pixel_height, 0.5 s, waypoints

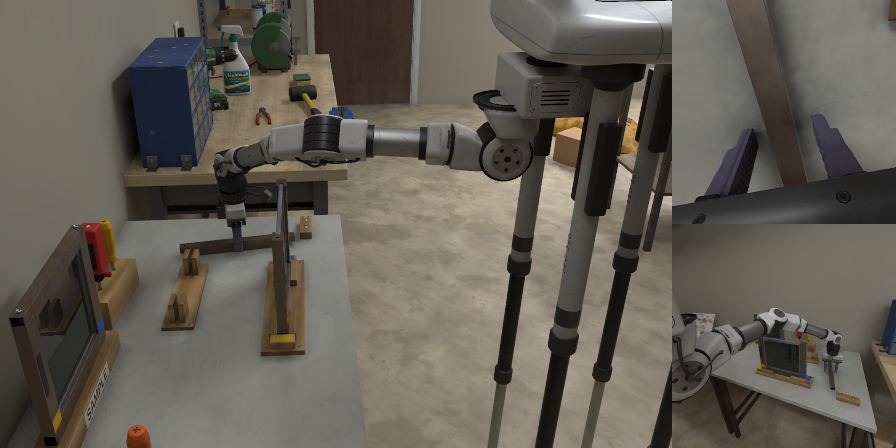R -269 828 1539, 0 100 0, 20 0 -98, 52. Base. Camera 852, -1 45 89, 100 1 0

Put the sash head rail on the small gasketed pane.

R237241024500500500460 B500500500
